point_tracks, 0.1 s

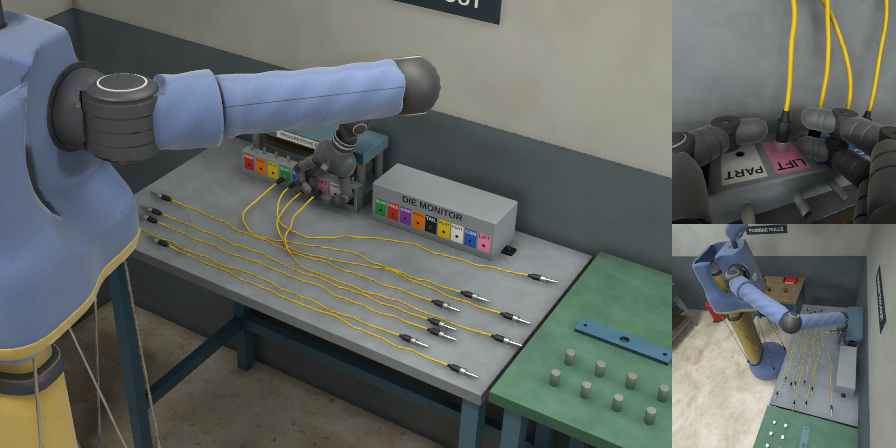R -49 -75 2645, -37 67 64, -80 -58 15, 29, tips 0 -27 159, 15 25 160, -15 24 159. Base. Camera 1414, 0 -84 -55
0: (332.8, 160.7, 2.568)
1: (323.5, 199.4, 2.641)
2: (308.3, 188.5, 2.648)
3: (0.000, -0.027, 0.159)
4: (0.015, 0.025, 0.160)
5: (-0.015, 0.024, 0.159)
base: (0.000, 0.000, 0.000)

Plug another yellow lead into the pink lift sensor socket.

0: (333.5, 157.7, 2.560)
1: (325.3, 197.7, 2.632)
2: (307.4, 184.8, 2.641)
3: (0.000, -0.031, 0.159)
4: (0.015, 0.027, 0.160)
5: (-0.015, 0.031, 0.160)
